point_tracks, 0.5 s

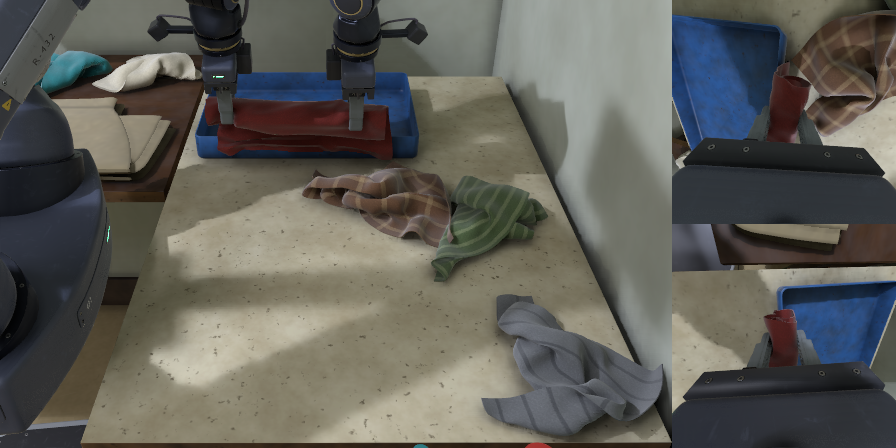R -174 -188 1116, -2 64 77, -5 -77 63, 35. L 30 -176 1101, 0 64 77, 4 77 -64, 37. Base. Camera 611, 0 -81 -59
0: (218.8, 44.0, 1.023)
1: (226.0, 117.8, 1.098)
2: (227.7, 94.9, 1.134)
10: (356.0, 49.3, 1.009)
11: (354.9, 124.2, 1.083)
12: (352.9, 100.4, 1.119)
base: (0.000, 0.000, 0.000)

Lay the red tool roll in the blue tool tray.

0: (225.5, 51.8, 1.073)
1: (232.7, 120.8, 1.149)
2: (234.1, 100.6, 1.182)
10: (354.8, 57.2, 1.060)
11: (353.0, 127.2, 1.136)
12: (351.3, 105.9, 1.169)
